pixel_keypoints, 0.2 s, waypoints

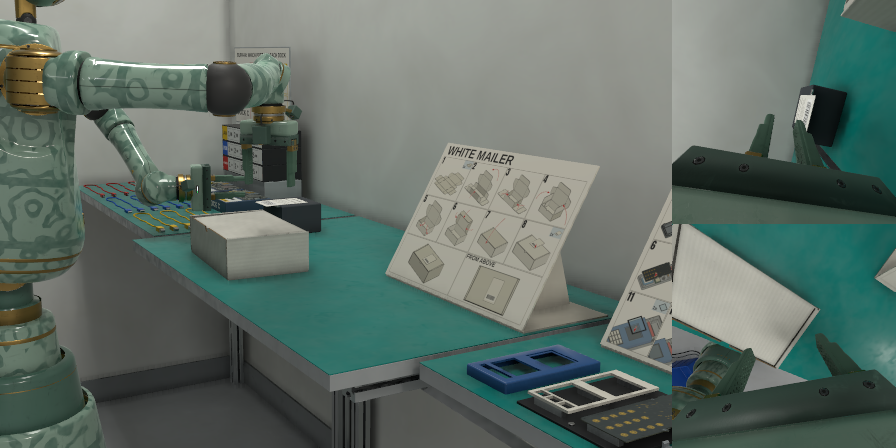R -137 -92 1768, 0 98 20, 93 7 -36, 85. L -239 -93 2140, 97 -4 22, -1 98 20, 28. Base. Camera 450, 0 -98 -20

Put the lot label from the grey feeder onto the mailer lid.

R432345500410430500456434500 L359461504 B500500500
